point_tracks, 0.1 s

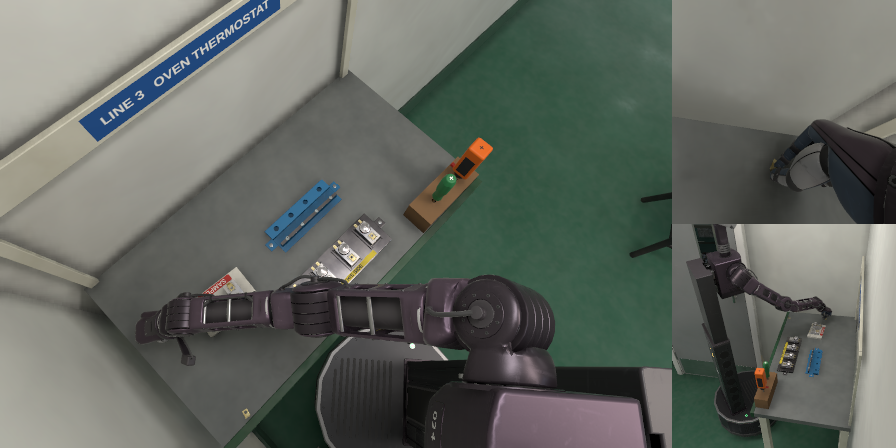R -387 251 933, -7 32 94, -99 10 -10, 0, tips 13 32 105, 14 44 105, 6 37 62, -8 34 55, -18 33 50. Base. Camera 1824, 6 -32 -95
0: (141.1, 331.5, 0.820)
1: (165.7, 335.0, 0.934)
2: (156.4, 336.2, 0.932)
3: (0.013, 0.032, 0.105)
4: (0.014, 0.044, 0.105)
5: (0.006, 0.037, 0.062)
6: (-0.008, 0.034, 0.055)
7: (-0.018, 0.033, 0.050)
base: (0.000, 0.000, 0.000)

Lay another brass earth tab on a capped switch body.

0: (137.3, 331.0, 0.803)
1: (162.8, 334.6, 0.917)
2: (153.4, 335.8, 0.915)
3: (0.013, 0.035, 0.104)
4: (0.014, 0.041, 0.104)
5: (0.005, 0.037, 0.062)
